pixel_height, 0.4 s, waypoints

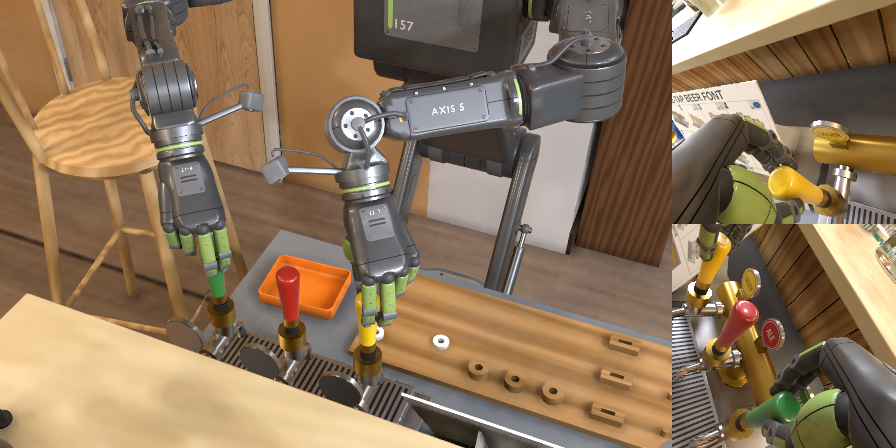R -175 736 802, 0 100 1, 29 1 -96, 21, tips 16 28 124, 24 64 125, 6 65 125, -10 43 56, -22 42 51. L 25 739 710, -1 100 0, -30 0 95, 21, tips 14 -27 124, 23 -64 125, 6 -63 125, -10 -41 57, -21 -41 52. Base. Camera 985, -1 65 76, 100 2 0

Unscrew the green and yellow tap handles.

R212255249499454500487t500499500i500501500m500501500r500501500l500500500 L366305246500453500495t500501500i500499500m500499500r500501500l500501500 B500500500
